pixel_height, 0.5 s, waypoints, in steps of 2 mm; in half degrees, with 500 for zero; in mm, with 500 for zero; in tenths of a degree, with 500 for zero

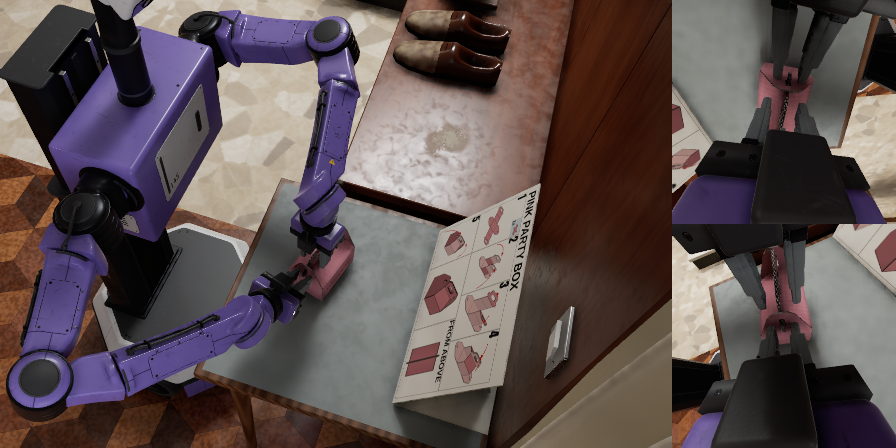R -10 1217 616, 46 55 69, 83 0 -55, 20. L 20 1193 661, -1 100 -1, -83 0 56, 36. Base. Camera 2052, 4 85 52, 100 -5 0

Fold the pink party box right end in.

R282295428495500503500 L315247444500500500504 B500500500
